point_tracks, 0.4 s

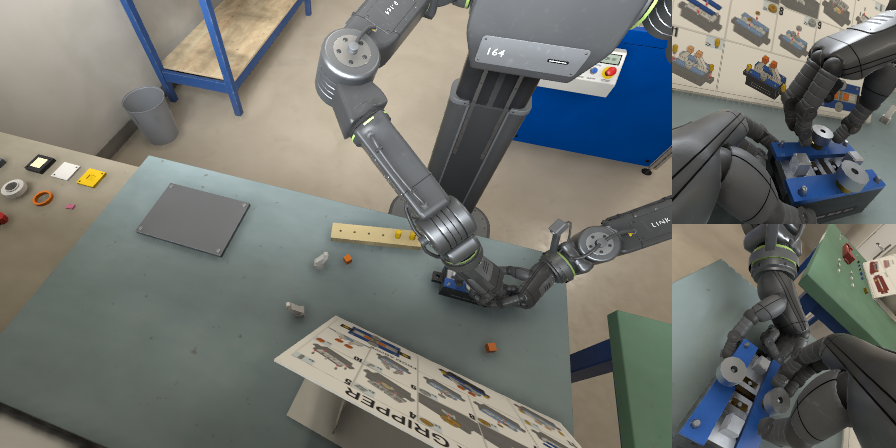R 256 120 653, -1 54 84, 92 34 -21, 28, tips 13 19 105, 20 59 105, 5 59 105, -8 34 55, -18 33 50. L 299 125 686, -80 8 59, 30 -80 51, 35, tips 12 -7 104, 13 -72 105, 5 -37 52, -8 -36 47, -18 -36 43. Base. Camera 677, -1 -54 -84
0: (495.7, 257.3, 0.552)
1: (457.7, 281.4, 0.658)
2: (482.8, 290.9, 0.648)
3: (0.013, 0.019, 0.105)
4: (0.020, 0.059, 0.105)
5: (0.005, 0.059, 0.105)
6: (-0.008, 0.034, 0.055)
7: (-0.018, 0.033, 0.050)
10: (556.7, 288.1, 0.615)
11: (486.5, 273.9, 0.700)
12: (484.3, 298.7, 0.672)
13: (0.012, -0.007, 0.104)
14: (0.013, -0.072, 0.105)
15: (0.005, -0.037, 0.052)
16: (-0.008, -0.036, 0.047)
17: (-0.018, -0.036, 0.043)
base: (0.000, 0.000, 0.000)

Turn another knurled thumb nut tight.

0: (495.2, 256.3, 0.552)
1: (462.1, 289.3, 0.649)
2: (479.7, 282.2, 0.657)
3: (0.013, 0.024, 0.105)
4: (0.020, 0.055, 0.105)
5: (0.005, 0.055, 0.105)
6: (-0.008, 0.034, 0.056)
10: (556.7, 288.1, 0.615)
11: (486.2, 277.0, 0.696)
12: (484.6, 295.0, 0.676)
13: (0.013, -0.021, 0.103)
14: (0.014, -0.058, 0.104)
17: (-0.018, -0.035, 0.043)
